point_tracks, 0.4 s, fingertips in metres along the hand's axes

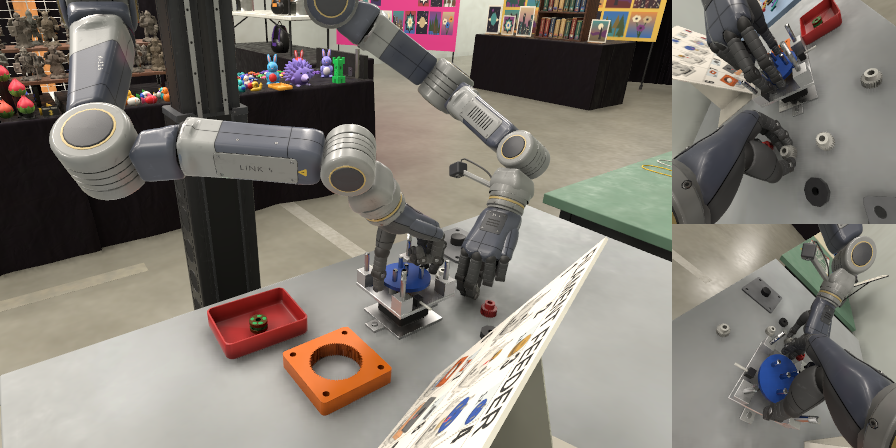R 107 76 743, 2 91 42, 84 -24 49, 86, tips 15 -4 124, 24 97 126, 6 98 126, -10 40 66, -21 39 60. L 236 107 822, 0 90 44, 59 -35 72, 15, tips 16 -32 124, 24 -63 125, 6 -62 126, -10 -40 64, -21 -40 57. Base. Camera 472, 0 -90 -44
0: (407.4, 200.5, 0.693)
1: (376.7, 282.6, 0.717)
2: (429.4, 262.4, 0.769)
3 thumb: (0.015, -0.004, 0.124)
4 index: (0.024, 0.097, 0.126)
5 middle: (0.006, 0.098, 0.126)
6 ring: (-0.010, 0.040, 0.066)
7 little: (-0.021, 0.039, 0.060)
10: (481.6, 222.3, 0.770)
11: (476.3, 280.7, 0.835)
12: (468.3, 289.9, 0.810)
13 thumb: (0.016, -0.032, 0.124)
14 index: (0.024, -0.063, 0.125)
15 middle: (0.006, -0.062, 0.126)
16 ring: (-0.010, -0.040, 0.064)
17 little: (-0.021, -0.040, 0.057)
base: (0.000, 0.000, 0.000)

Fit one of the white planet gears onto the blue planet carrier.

0: (405.1, 175.7, 0.672)
1: (372.3, 260.6, 0.698)
2: (428.2, 242.0, 0.748)
7 little: (-0.022, 0.039, 0.060)
10: (482.9, 209.0, 0.759)
11: (476.2, 271.3, 0.818)
12: (470.4, 276.2, 0.804)
13 thumb: (0.016, -0.042, 0.122)
14 index: (0.023, -0.058, 0.124)
15 middle: (0.006, -0.056, 0.123)
16 ring: (-0.010, -0.040, 0.059)
17 little: (-0.020, -0.041, 0.054)
